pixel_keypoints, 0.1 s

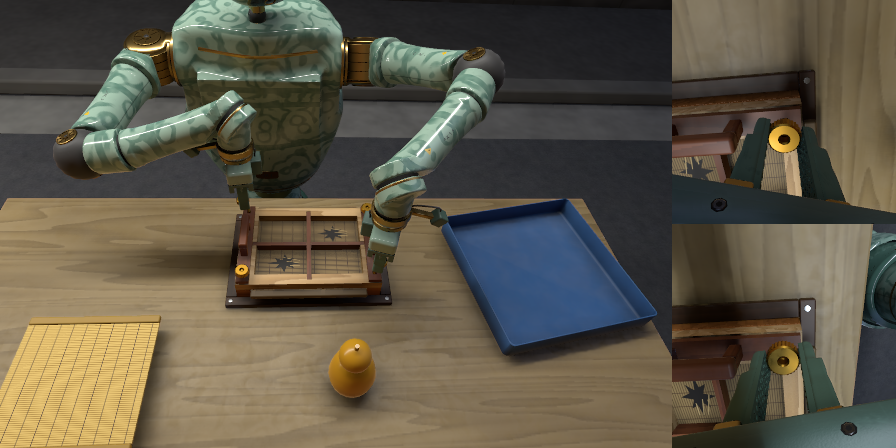R -198 -55 947, -5 65 76, -22 -75 63, 26. L 86 70 859, -6 65 76, -26 72 -64, 25. Base. Camera 800, 5 -65 -76

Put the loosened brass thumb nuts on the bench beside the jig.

R393395499397468503402452495 L561492499547561506555545493 B500500500
